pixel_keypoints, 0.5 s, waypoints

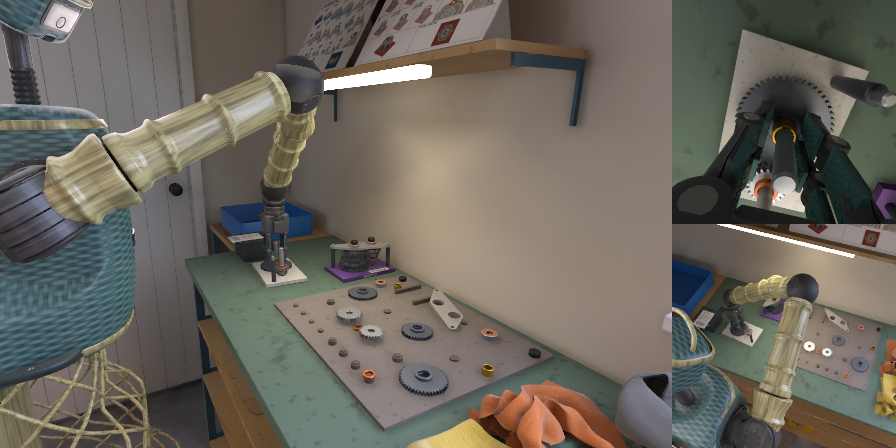R -198 107 1336, -1 97 26, 91 -10 39, 29. Base. Camera 499, 0 -97 -26

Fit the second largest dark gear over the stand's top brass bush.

R438478493 B500500500
